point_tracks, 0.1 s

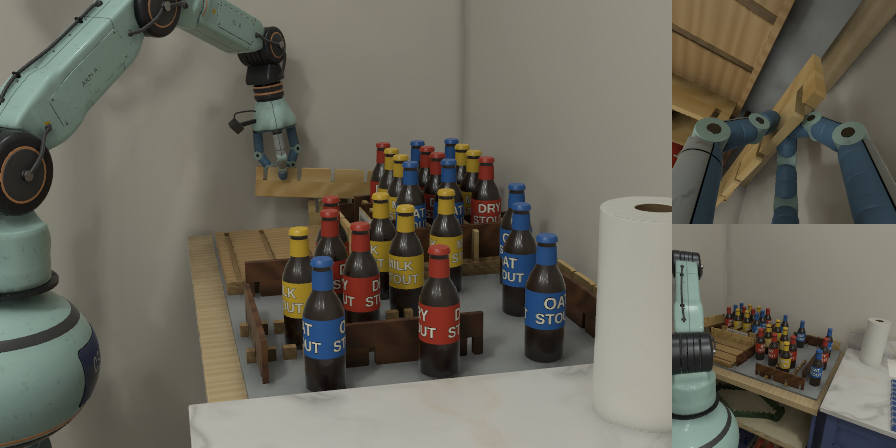R -108 -103 1901, 14 95 27, -18 -24 95, 2, tips 0 -12 145, 5 6 142, -5 6 143. Base. Camera 511, -3 -97 -25
0: (271.2, 112.5, 1.869)
1: (281.6, 172.4, 1.891)
2: (280.2, 170.3, 1.912)
3: (0.000, -0.012, 0.145)
4: (0.005, 0.006, 0.142)
5: (-0.005, 0.006, 0.143)
base: (0.000, 0.000, 0.000)

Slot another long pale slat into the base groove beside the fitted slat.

0: (270.6, 106.6, 1.866)
1: (281.8, 167.7, 1.878)
2: (279.2, 163.7, 1.919)
3: (0.000, 0.013, 0.128)
4: (-0.019, -0.011, 0.120)
5: (0.020, -0.012, 0.119)
